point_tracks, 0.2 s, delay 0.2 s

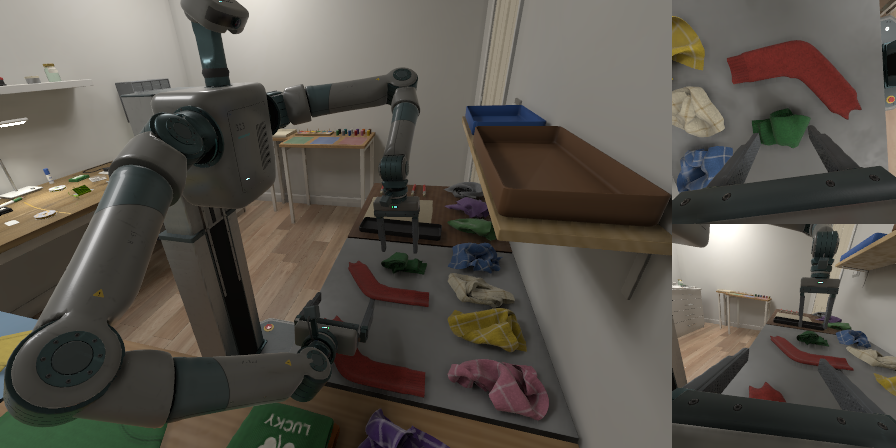R 21 196 804, 28 -26 92, 96 8 -27, 127. L 200 75 1007, 15 89 43, -93 -2 36, 88. Camera 1377, -5 -89 -46
0: (328.9, 328.2, 0.693)
1: (315.6, 297.1, 0.823)
2: (372.2, 305.5, 0.784)
10: (396.0, 212.2, 0.956)
11: (381.6, 246.0, 1.027)
12: (415.9, 247.6, 0.988)

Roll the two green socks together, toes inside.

0: (328.9, 328.1, 0.693)
1: (315.6, 297.0, 0.824)
2: (372.2, 305.4, 0.784)
10: (393.7, 219.4, 0.971)
11: (379.3, 251.9, 1.042)
12: (412.9, 254.4, 1.003)
